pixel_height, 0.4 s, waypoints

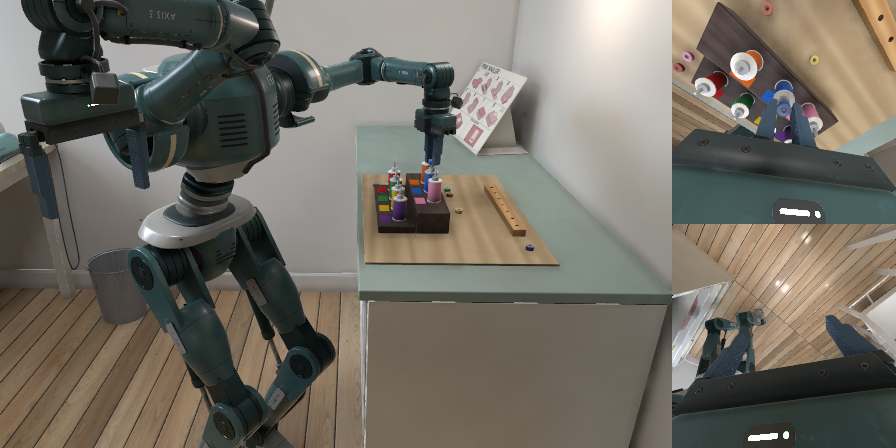R -284 229 621, 0 100 0, -59 0 -81, 110. L 246 419 1367, 0 100 -1, 48 -1 -88, 19. Base. Camera 568, 0 40 92, 100 0 0

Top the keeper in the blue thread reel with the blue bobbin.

R097191338 L431161139500501500494 B500500501
